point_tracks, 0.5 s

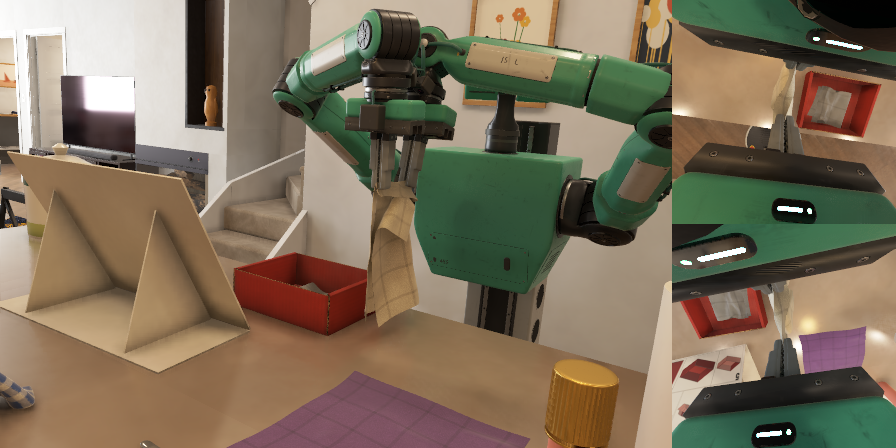R 69 -66 848, -3 97 23, 81 16 -56, 2. L 118 -73 916, -18 98 2, -81 -16 56, 3. Base. Camera 1286, 6 -98 -20
0: (384.5, 98.8, 0.820)
1: (374.0, 178.8, 0.854)
2: (386.5, 180.6, 0.842)
10: (420.3, 106.2, 0.914)
11: (401.1, 177.7, 0.922)
12: (413.2, 179.2, 0.909)
base: (0.000, 0.000, 0.000)

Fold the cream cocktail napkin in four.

0: (389.9, 118.8, 0.818)
1: (378.5, 198.1, 0.853)
2: (392.5, 200.3, 0.839)
10: (425.3, 124.3, 0.912)
11: (406.7, 195.8, 0.920)
12: (417.6, 197.4, 0.908)
